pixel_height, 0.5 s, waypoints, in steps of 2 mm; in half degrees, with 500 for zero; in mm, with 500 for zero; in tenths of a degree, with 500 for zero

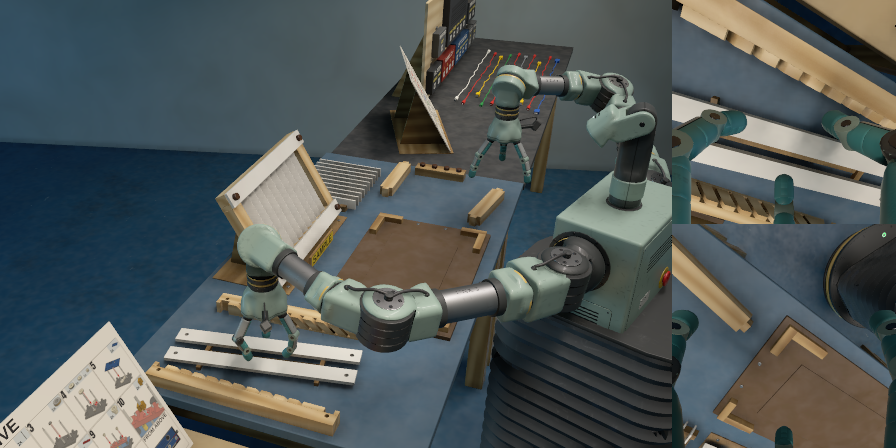R 437 856 1786, 1 100 0, -25 0 -97, 142, tips 0 -82 147, 71 41 147, -71 41 147. L -142 953 1170, 0 100 0, -80 0 -60, 69, tips 0 43 147, 37 -21 147, -37 -21 147. Base. Camera 1886, 0 50 87, 100 0 0

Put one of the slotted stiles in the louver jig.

R500168515 L239372446499437500501t500500501i500500500m500500500
